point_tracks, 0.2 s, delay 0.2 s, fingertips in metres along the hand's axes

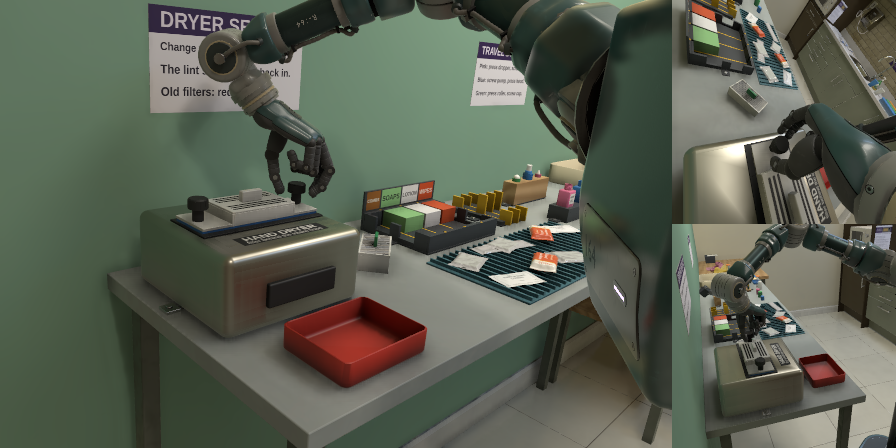R -62 -59 894, -5 95 31, 100 3 6, 37, tips 15 21 124, 24 73 125, 6 73 125, -10 40 66, -22 39 60. Base. Camera 372, 8 -95 -30
0: (298.1, 108.7, 0.857)
1: (277.6, 184.9, 0.892)
2: (313.8, 186.3, 0.896)
3 thumb: (0.015, 0.021, 0.124)
4 index: (0.024, 0.073, 0.125)
5 middle: (0.006, 0.073, 0.125)
6 ring: (-0.010, 0.040, 0.066)
7 little: (-0.022, 0.039, 0.060)
base: (0.000, 0.000, 0.000)

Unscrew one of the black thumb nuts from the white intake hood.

0: (296.1, 109.2, 0.860)
1: (284.5, 182.3, 0.917)
2: (304.3, 190.1, 0.874)
7 little: (-0.021, 0.039, 0.059)
